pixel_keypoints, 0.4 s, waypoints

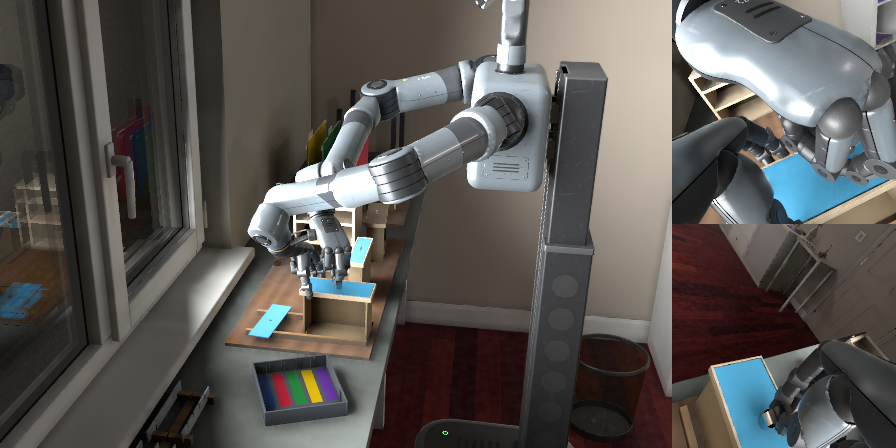R 4 116 1870, -1 93 37, 38 35 -86, 0, tips 12 40 121, 24 50 124, 6 61 123, -14 42 56. L -52 138 1895, 29 91 30, -20 37 -91, 71, tips 16 -3 124, 28 -90 125, 6 -90 125, -14 -43 57. Base. Camera 967, 1 -93 -37

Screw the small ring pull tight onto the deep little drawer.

R502499500500569500503574500t500499500i500500500m500501500r500499501 L461518500472599501481576498t500501500i500499500m500499501r500500500 B501500500
